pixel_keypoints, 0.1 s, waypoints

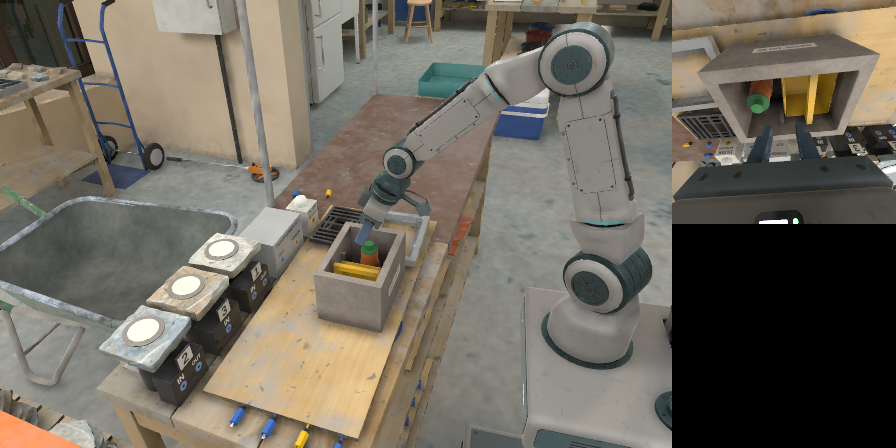R 63 23 1147, -33 69 64, -35 54 -77, 32. Base. Camera 867, -6 -82 -57

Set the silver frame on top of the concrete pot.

R557433551540480545535495551 B500500500
